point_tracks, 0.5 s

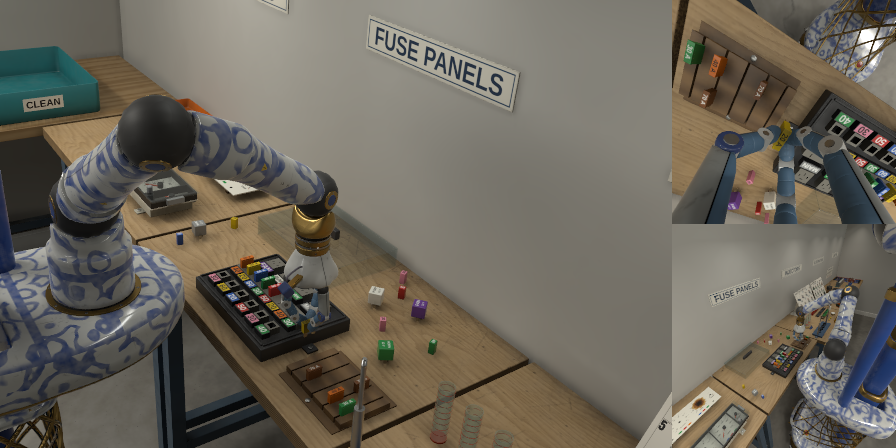R -48 172 1309, -6 88 47, -56 -42 71, 2, tips 0 -12 145, 5 6 144, -5 6 144. Base. Camera 874, 7 -88 -48
0: (310.7, 261.9, 1.252)
1: (311.1, 323.1, 1.301)
2: (304.4, 316.8, 1.316)
3: (0.000, -0.012, 0.145)
4: (0.005, 0.006, 0.144)
5: (-0.005, 0.006, 0.144)
base: (0.000, 0.000, 0.000)

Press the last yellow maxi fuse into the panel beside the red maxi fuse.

0: (288.4, 230.6, 1.352)
1: (296.1, 294.8, 1.383)
2: (276.7, 276.6, 1.435)
3: (0.000, 0.026, 0.114)
4: (-0.033, -0.020, 0.096)
5: (0.033, -0.019, 0.096)
